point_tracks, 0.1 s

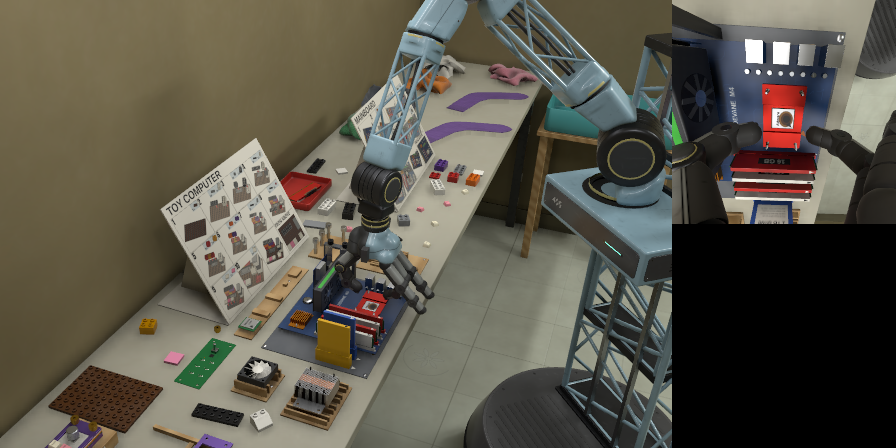R 82 156 1671, -1 86 50, 92 20 -33, 50, tips 0 -38 161, 30 124 158, 0 36 162, -30 123 158. Camera 1015, 1 -87 -50
0: (373.1, 246.9, 1.610)
1: (356.8, 288.1, 1.682)
2: (385.8, 295.3, 1.659)
3: (0.000, -0.038, 0.161)
4: (0.030, 0.124, 0.158)
5: (0.000, 0.036, 0.162)
6: (-0.030, 0.123, 0.158)

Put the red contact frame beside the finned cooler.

0: (372.8, 248.5, 1.612)
1: (356.5, 289.6, 1.684)
2: (385.6, 296.8, 1.661)
4: (0.030, 0.125, 0.157)
5: (0.000, 0.035, 0.162)
6: (-0.030, 0.125, 0.157)
